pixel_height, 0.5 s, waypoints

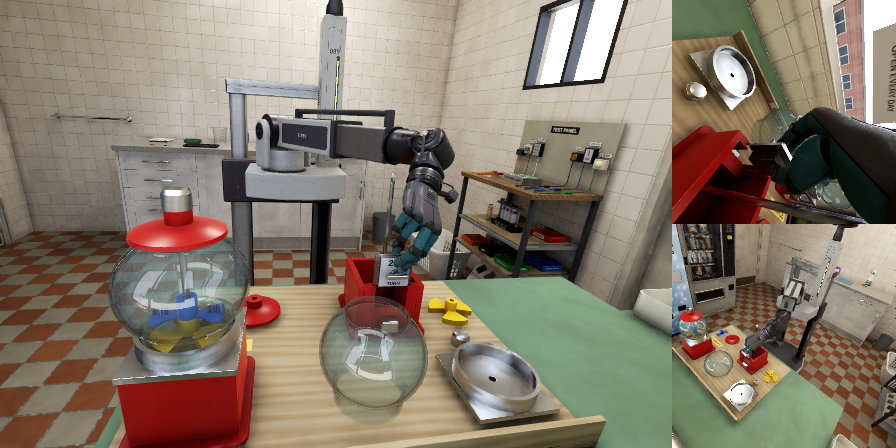R 127 234 531, -50 86 -10, 16 -2 -99, 21, tips 15 30 122, 23 66 123, 6 67 123, -8 29 65, -17 31 57. Base. Camera 401, 2 32 95, 100 -6 0

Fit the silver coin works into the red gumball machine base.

R398258162500500500486t501515495i499492498m499491497r500500499l501499501 B500500500
